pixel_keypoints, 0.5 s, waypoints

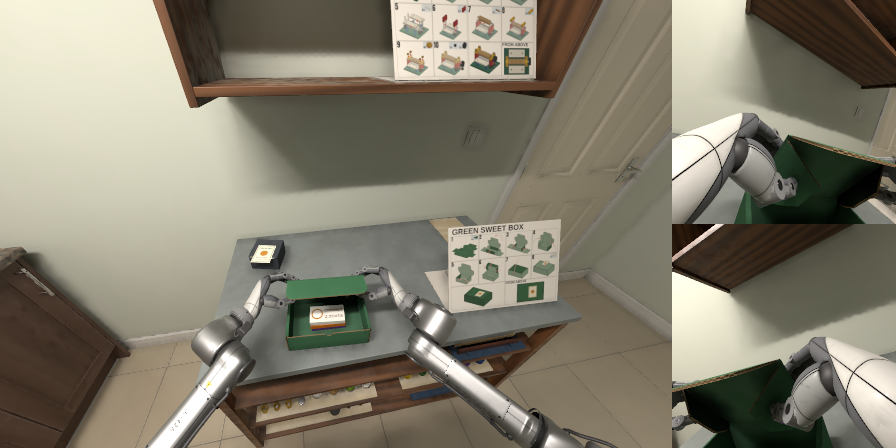R 64 182 682, -88 20 43, 5 -86 51, 26, tips 15 29 134, 24 71 136, 7 72 136, -11 76 131. L -123 194 668, 82 11 56, 22 84 -50, 25, tips 15 -30 134, 25 -71 135, 7 -72 135, -11 -76 131. Base. Camera 715, 0 -81 -59

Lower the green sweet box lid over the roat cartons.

R560595491520607498521589488t499499500i500500500m500499500r500501500 L417614490460620493457592495t499501500i500499500m499501500r500500500 B500500500
